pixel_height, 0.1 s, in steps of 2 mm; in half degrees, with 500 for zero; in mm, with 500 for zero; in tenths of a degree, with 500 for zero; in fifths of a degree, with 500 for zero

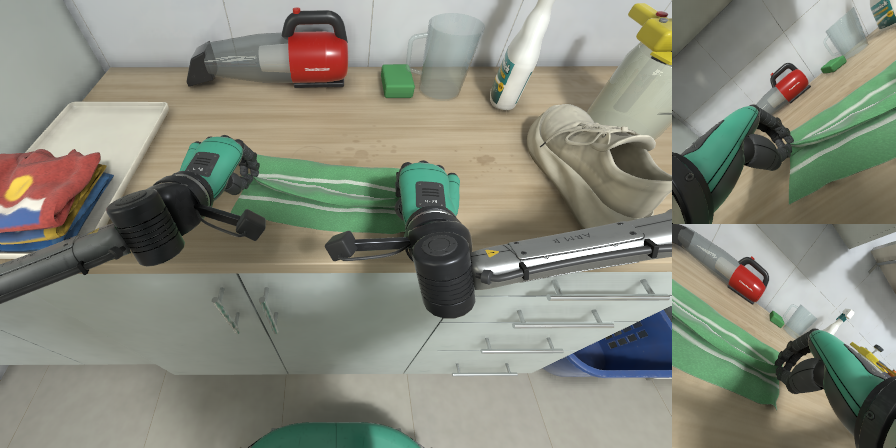R 109 380 336, 6 85 52, 9 -53 84, 0, tips 17 46 122, 23 57 125, 6 55 124, -10 43 56, -22 42 51. L -147 379 387, 10 84 53, -15 53 -83, 0, tips 15 -44 122, 24 -55 125, 5 -54 124, -10 -43 56, -22 -42 51. Base. Head 0 46. Camera 1292, 0 80 60, 100 0 0

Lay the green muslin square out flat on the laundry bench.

R404200454t501510496i498492497m500495498r500500500l500500500 L247177455t502488495i498507498m500505498r499500499l500500500 B500500500
